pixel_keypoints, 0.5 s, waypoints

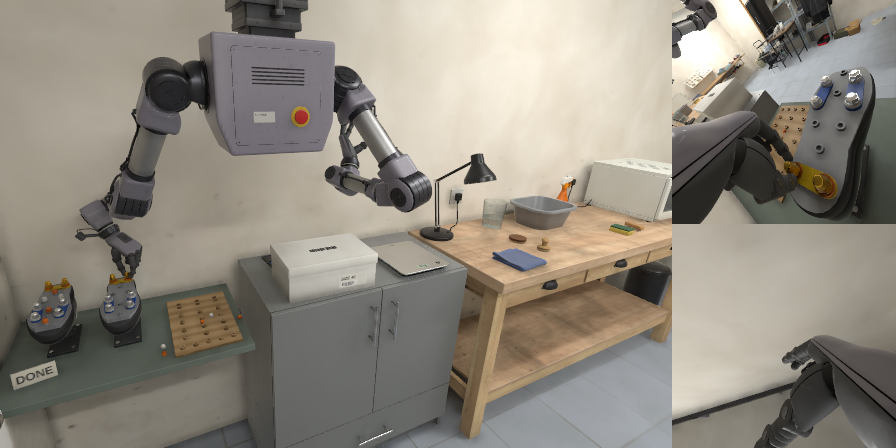R 99 -338 1372, 66 -74 10, -72 -59 37, 96, tips 15 -12 123, 26 105 124, 5 106 125, -16 106 122, -40 102 103. L -700 165 1300, -4 94 34, -98 -11 18, 6, tips 15 -32 124, 22 -61 125, 5 -44 64, -12 -42 56, -28 -39 52. Base. Camera 813, 3 -94 -34

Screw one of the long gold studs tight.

R504393500t500500500 L287523500287574489298569511t501503500i500497500m500501504r500500503l500501502 B500500500
